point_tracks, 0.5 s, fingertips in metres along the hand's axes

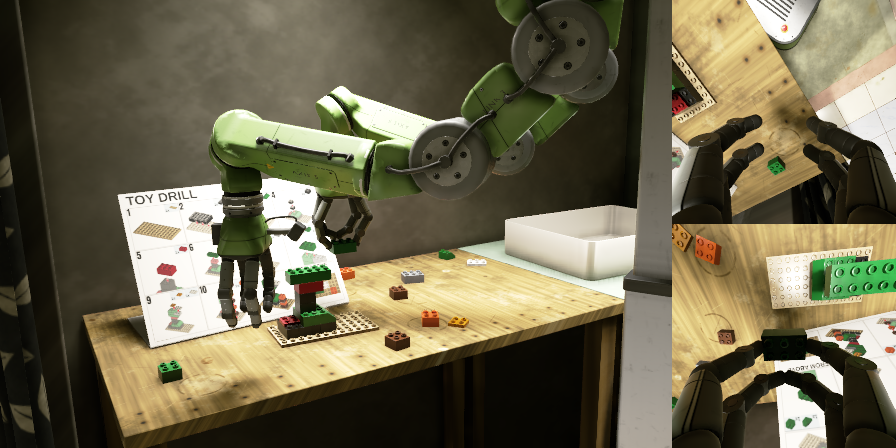R 8 29 1224, 0 95 32, -95 11 -30, 41, tips 18 -28 146, 18 29 146, -18 6 140, -18 -5 140. L -130 131 922, 4 98 20, -14 21 -97, 48, tips 18 32 146, 18 -32 147, -18 -31 147, -18 31 146. Base. Camera 427, -4 -98 -20
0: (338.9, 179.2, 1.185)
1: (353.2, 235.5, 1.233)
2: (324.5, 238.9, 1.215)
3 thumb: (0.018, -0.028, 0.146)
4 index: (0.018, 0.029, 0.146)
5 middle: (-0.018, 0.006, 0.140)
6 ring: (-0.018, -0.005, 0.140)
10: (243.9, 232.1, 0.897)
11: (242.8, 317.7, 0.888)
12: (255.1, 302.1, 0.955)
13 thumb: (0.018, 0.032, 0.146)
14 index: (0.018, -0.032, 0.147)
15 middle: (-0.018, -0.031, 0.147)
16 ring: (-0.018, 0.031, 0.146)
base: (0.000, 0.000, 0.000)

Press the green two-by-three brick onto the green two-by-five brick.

0: (300.6, 177.5, 1.102)
1: (313.2, 238.6, 1.147)
2: (289.8, 241.5, 1.131)
3 thumb: (0.018, 0.000, 0.135)
4 index: (0.018, -0.011, 0.129)
5 middle: (-0.018, -0.007, 0.133)
6 ring: (-0.018, 0.008, 0.133)
10: (243.6, 232.4, 0.897)
11: (242.5, 317.9, 0.888)
12: (254.8, 302.4, 0.954)
14 index: (0.018, -0.033, 0.146)
15 middle: (-0.018, -0.031, 0.146)
16 ring: (-0.018, 0.032, 0.146)
